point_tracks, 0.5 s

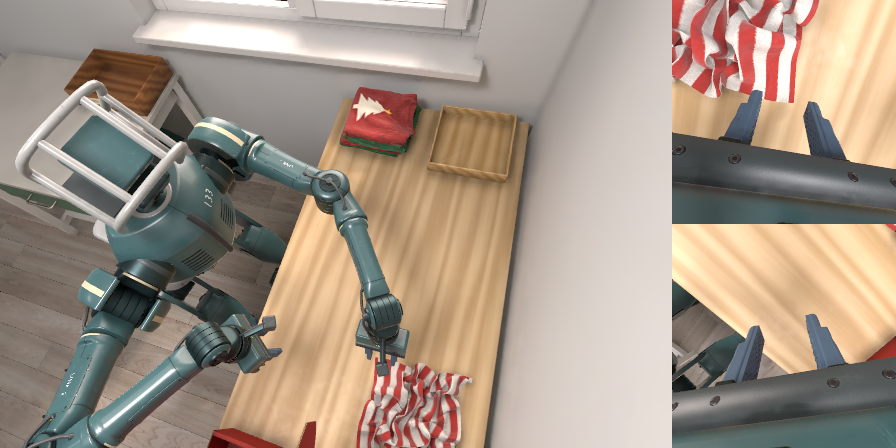R -148 264 863, 36 26 90, 59 68 -43, 46. L 108 316 920, 7 68 73, -95 -18 25, 46. Base. Camera 1045, -14 -42 -89
0: (237.1, 342.2, 0.755)
1: (261.0, 329.3, 0.877)
2: (276.3, 353.4, 0.849)
10: (381.5, 332.0, 0.832)
11: (367.0, 352.3, 0.928)
12: (394.0, 359.7, 0.912)
base: (0.000, 0.000, 0.000)

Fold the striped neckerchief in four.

0: (234.1, 343.1, 0.754)
1: (257.7, 330.6, 0.876)
2: (273.2, 354.6, 0.847)
10: (379.0, 335.4, 0.834)
11: (363.7, 356.2, 0.928)
12: (390.8, 363.3, 0.913)
